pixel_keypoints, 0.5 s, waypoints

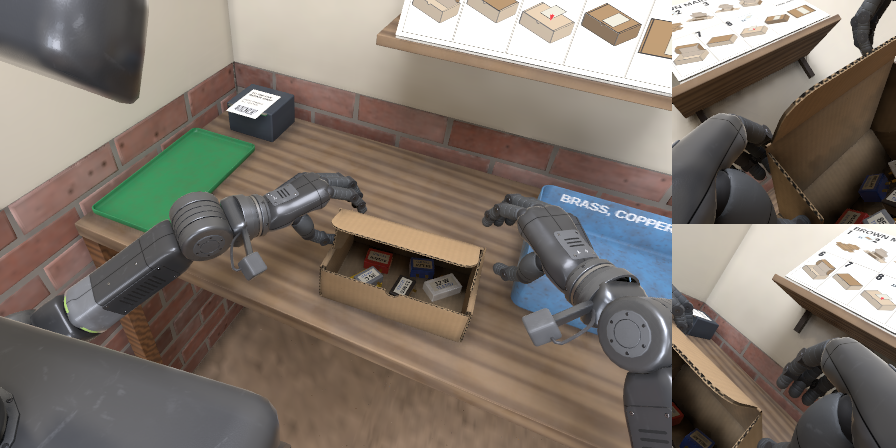R 216 28 631, -27 14 95, -12 -99 11, 48, tips 15 16 124, 21 79 125, 4 78 125, -12 77 122, -28 80 109. L 14 -3 735, 62 34 71, -62 77 16, 49, tips 15 -15 124, 21 -79 126, 4 -79 125, -13 -79 122, -28 -81 109. Base. Camera 614, 4 -74 -68

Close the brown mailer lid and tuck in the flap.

R695425456653535435645458473t500499500i500499500m500500500r500501500l500501500 L455451501495520500520472502t501499500i501502499r500500500l500500500 B500500500
